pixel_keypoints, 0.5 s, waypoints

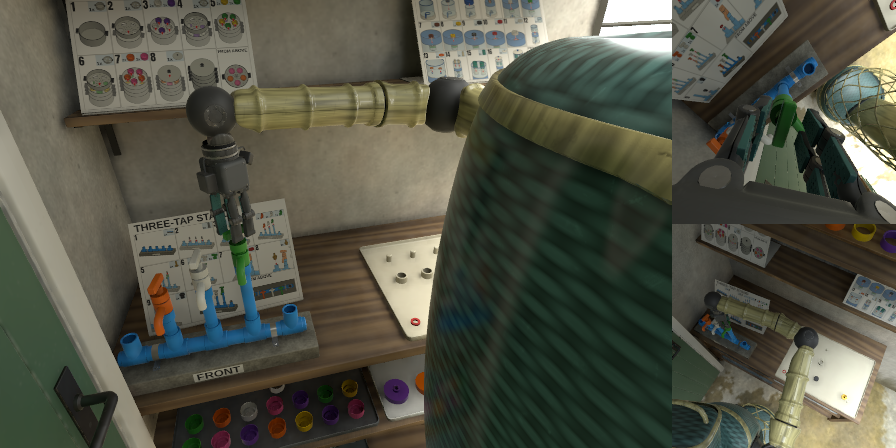R -207 5 765, 4 88 48, 75 29 -59, 40. Base. Camera 722, -4 -87 -48

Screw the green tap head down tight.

R389422501396502485402506516 B500500500
